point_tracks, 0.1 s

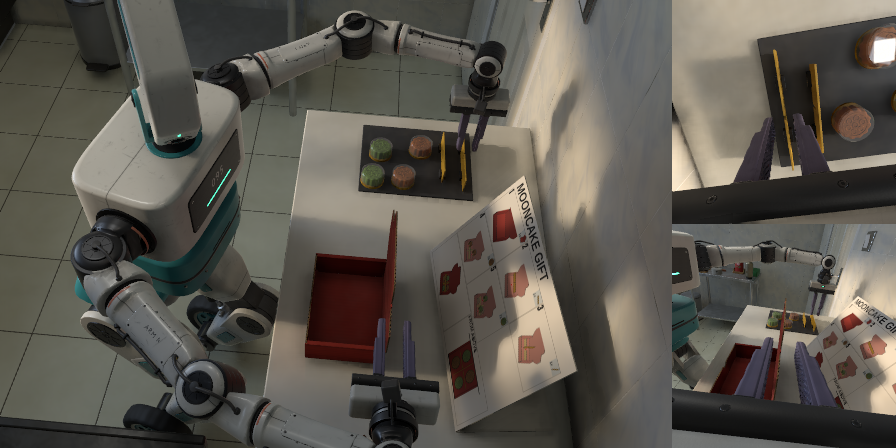R 96 173 1111, 7 -60 79, 100 9 -2, 30. L 322 -195 1658, -4 61 79, -100 -9 2, 26. Base. Camera 1256, 4 -61 -79
0: (392.9, 386.9, 1.015)
1: (378.1, 327.2, 1.111)
2: (408.5, 330.1, 1.110)
10: (476.4, 106.7, 1.563)
11: (457.0, 142.5, 1.658)
12: (475.7, 144.1, 1.657)
base: (0.000, 0.000, 0.000)

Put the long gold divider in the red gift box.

0: (393.0, 387.1, 1.015)
1: (378.2, 327.4, 1.111)
2: (408.6, 330.3, 1.110)
10: (475.6, 109.5, 1.569)
11: (456.3, 145.0, 1.664)
12: (475.0, 146.7, 1.663)
